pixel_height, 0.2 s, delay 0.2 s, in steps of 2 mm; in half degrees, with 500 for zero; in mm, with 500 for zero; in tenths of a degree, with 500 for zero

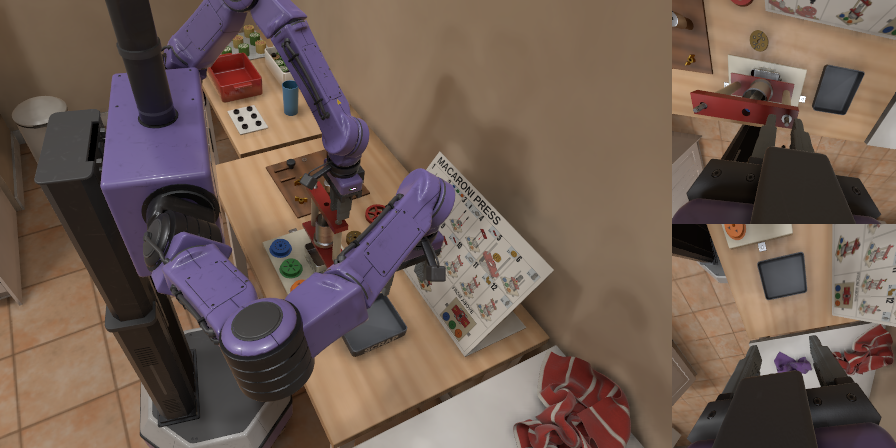R 158 718 522, -1 100 0, 90 1 44, 70. L 47 784 760, 0 100 0, 43 0 -90, 24. Base. Camera 1825, 4 74 67, 100 -5 0

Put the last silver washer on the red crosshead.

R401277554500500500500 L329172527500500500500 B500500500
